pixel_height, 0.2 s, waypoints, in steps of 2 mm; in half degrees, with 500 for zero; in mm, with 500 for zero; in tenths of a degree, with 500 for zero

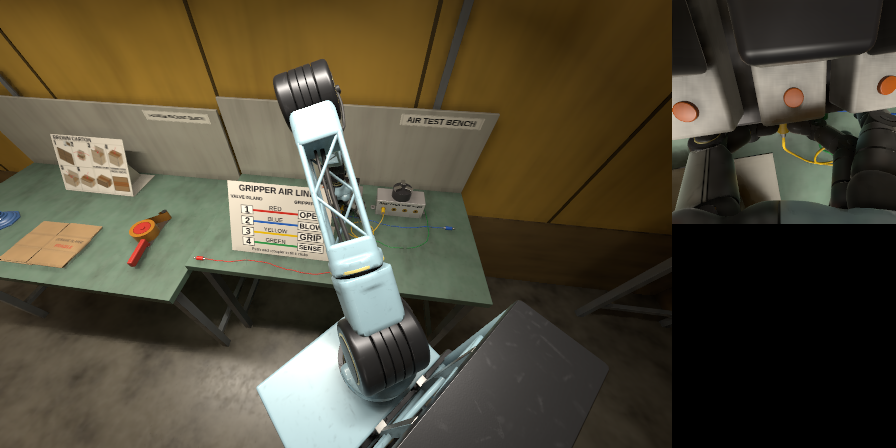R 32 845 837, 15 98 10, 95 -11 -29, 8, tips 0 -18 158, 30 94 176, 0 13 160, -30 95 177. Base. Camera 1709, 0 75 66, 100 0 0

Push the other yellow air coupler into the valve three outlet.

R342207432500500500492t500518489m500472481r500500500 B500500500
